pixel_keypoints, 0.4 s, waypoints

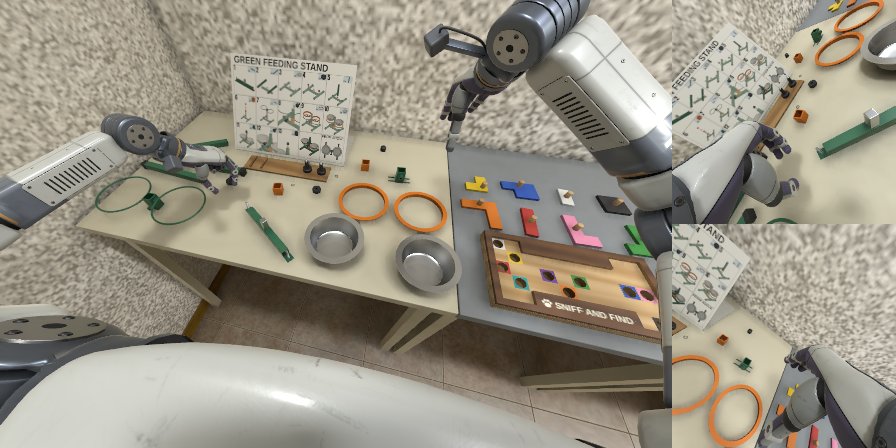R 237 -200 489, 0 60 80, 22 -78 58, 96, tips 15 -12 123, 21 106 124, 4 106 125, -13 107 122, -28 104 102. L -309 -108 640, -1 59 80, -68 58 -44, 37, tips 15 -21 124, 24 -73 126, 6 -73 125, -10 -40 66, -21 -39 59. Base. Head 12 53. Camera 1392, 0 -60 -80

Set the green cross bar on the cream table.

R638259500 L402425447406486454428467457t500500500i500500500m500500500l500500500
